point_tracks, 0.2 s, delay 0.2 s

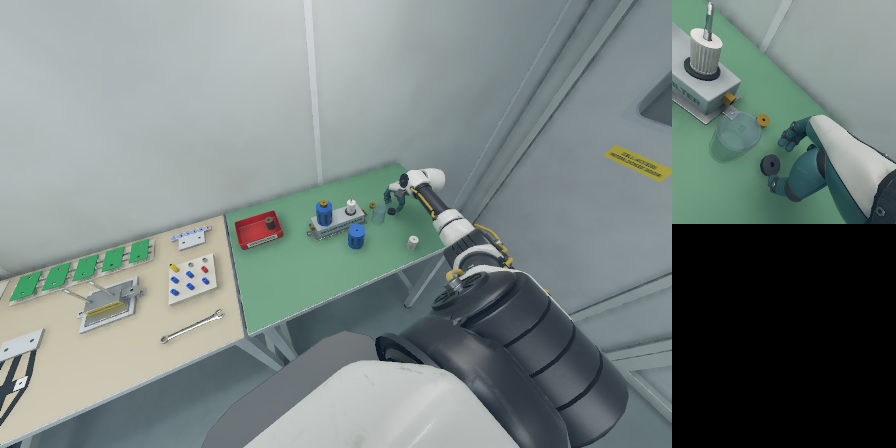R 234 -78 916, 0 64 77, -49 -67 56, 43, tips 15 18 124, 24 76 125, 6 76 125, -10 40 66, -21 39 60. Base. Head -34 50. Camera 701, 0 -64 -77
0: (398.6, 181.0, 0.824)
1: (397.2, 208.9, 0.898)
2: (387.4, 199.2, 0.934)
3: (0.015, 0.018, 0.124)
4: (0.024, 0.076, 0.125)
5: (0.006, 0.076, 0.125)
6: (-0.010, 0.040, 0.066)
7: (-0.021, 0.039, 0.060)
base: (0.000, 0.000, 0.000)
head: (-0.597, 0.874)

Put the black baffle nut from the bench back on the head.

0: (398.2, 182.2, 0.829)
1: (396.9, 209.9, 0.903)
2: (387.1, 200.3, 0.938)
